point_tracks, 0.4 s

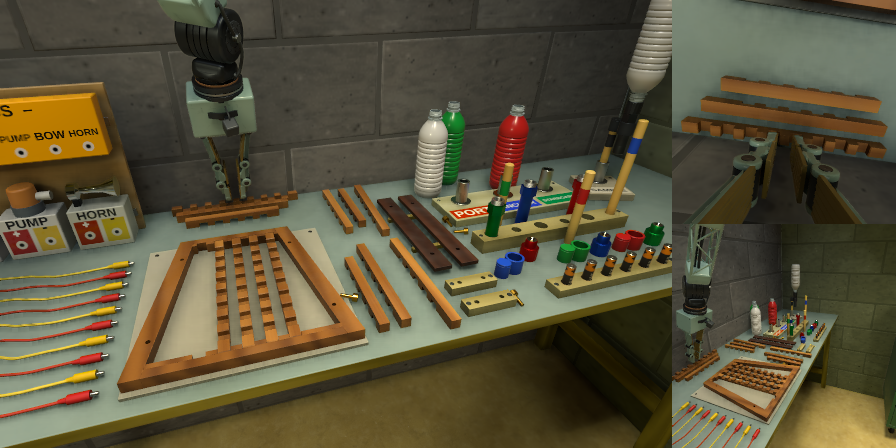R -231 -83 908, -6 70 71, -96 15 -23, 19. Base. Camera 429, -2 -87 -50
0: (226.5, 142.2, 0.823)
1: (242.2, 185.5, 0.913)
2: (224.7, 187.8, 0.904)
base: (0.000, 0.000, 0.000)

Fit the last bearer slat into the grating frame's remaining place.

0: (227.6, 149.4, 0.830)
1: (243.1, 191.7, 0.919)
2: (225.7, 194.0, 0.910)
base: (0.000, 0.000, -0.001)
